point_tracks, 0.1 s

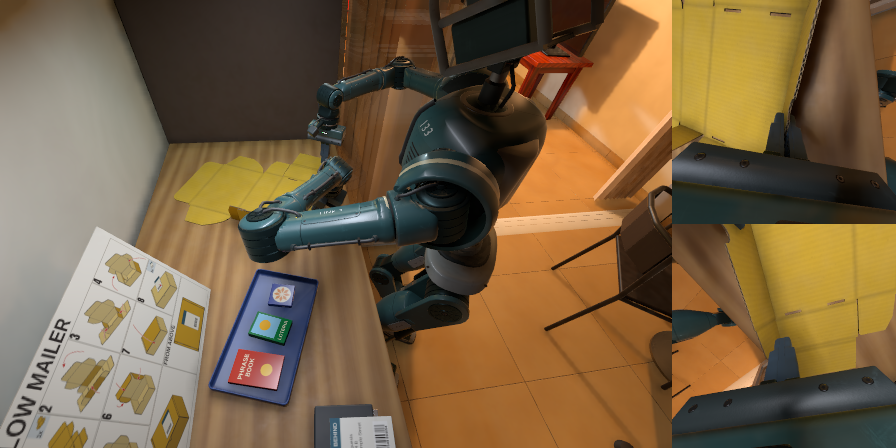R -38 -215 1060, -10 74 67, -95 -26 15, 0. L -61 -51 984, -31 39 86, 88 45 12, 3. Base. Camera 743, 6 -67 -74
0: (326.5, 124.6, 0.980)
1: (326.5, 159.3, 1.058)
2: (320.8, 157.9, 1.061)
10: (326.8, 187.4, 0.881)
11: (318.8, 208.1, 0.986)
12: (312.1, 204.7, 0.983)
base: (0.000, 0.000, 0.000)

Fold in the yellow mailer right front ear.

0: (340.5, 126.7, 0.980)
1: (340.3, 160.2, 1.063)
2: (334.5, 158.9, 1.066)
10: (325.9, 190.8, 0.891)
11: (319.0, 211.6, 0.995)
12: (312.3, 208.3, 0.993)
base: (0.000, 0.000, -0.001)
